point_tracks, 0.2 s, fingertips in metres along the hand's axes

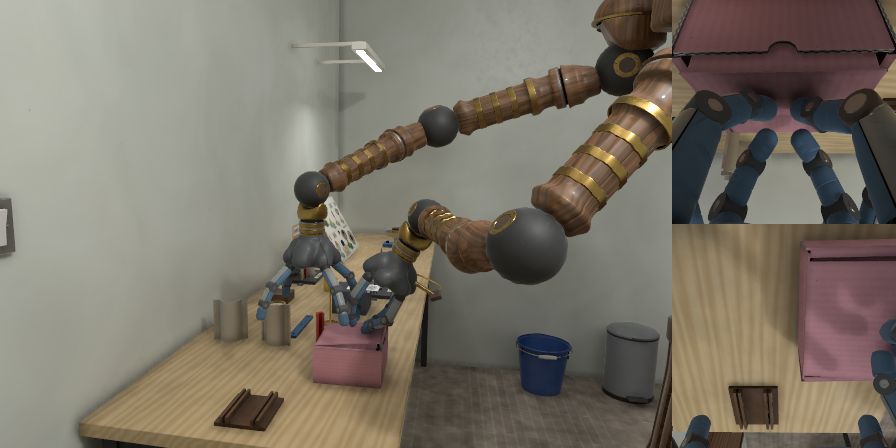R -56 200 1235, -1 99 14, 55 12 -83, 195, tips 0 -130 165, 130 1 166, 1 130 165, -130 0 166. L 59 223 1211, -49 84 22, 46 47 -76, 24, tips 0 21 178, 22 0 179, 0 -23 179, -23 0 179. Base. Camera 514, 0 -99 -14
0: (311.0, 258.1, 1.219)
1: (289.1, 297.4, 1.324)
2: (336.4, 320.9, 1.146)
3 thumb: (0.000, -0.130, 0.165)
4 index: (0.130, 0.001, 0.166)
5 middle: (0.001, 0.130, 0.165)
6 ring: (-0.130, 0.000, 0.166)
10: (387.6, 277.4, 1.184)
11: (365.6, 326.1, 1.194)
12: (356.1, 314.4, 1.228)
13 thumb: (0.000, 0.021, 0.178)
14 index: (0.022, 0.000, 0.179)
15 middle: (0.000, -0.023, 0.179)
16 ring: (-0.023, 0.000, 0.179)
base: (0.000, 0.000, 0.000)

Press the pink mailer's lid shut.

0: (302.1, 242.9, 1.236)
1: (281.3, 282.9, 1.341)
2: (326.6, 303.7, 1.163)
3 thumb: (0.000, -0.129, 0.165)
5 middle: (0.001, 0.130, 0.166)
6 ring: (-0.129, 0.000, 0.165)
10: (388.6, 282.6, 1.185)
11: (366.8, 331.4, 1.194)
12: (356.9, 319.2, 1.229)
13 thumb: (0.000, 0.023, 0.179)
14 index: (0.022, 0.001, 0.179)
16 ring: (-0.024, -0.001, 0.179)
